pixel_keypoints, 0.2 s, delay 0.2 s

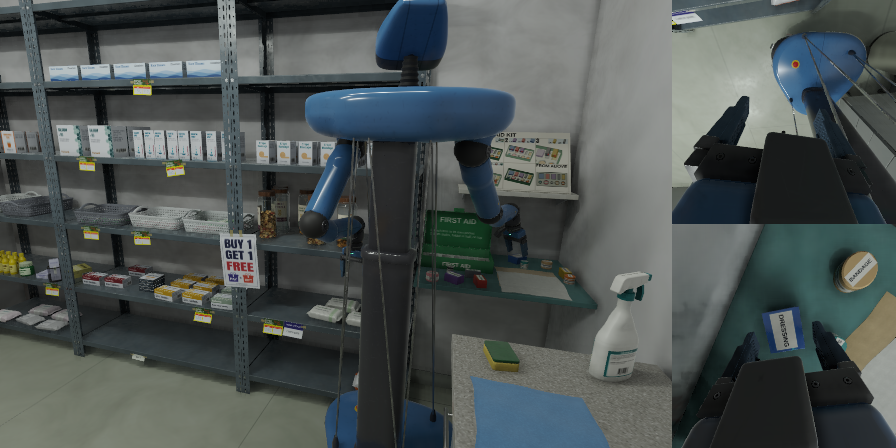R 889 134 1843, 31 88 35, 40 21 -89, 77. L 76 220 1589, -2 97 23, 84 14 -53, 94. Base. Camera 594, 2 -97 -23

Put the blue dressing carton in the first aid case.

R676514504672541504688550504 L518535500 B500500500
